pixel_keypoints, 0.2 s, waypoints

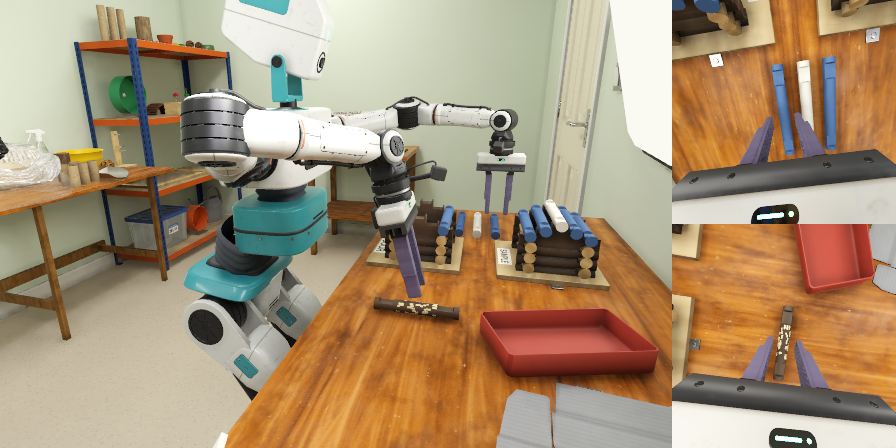R 148 113 798, 27 94 21, -31 29 -91, 40. L 476 -43 1278, 2 96 29, -95 -7 30, 40. Base. Camera 404, -2 -96 -29

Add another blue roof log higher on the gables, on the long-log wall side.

R563499500580579500576600500 L662420500 B500500500
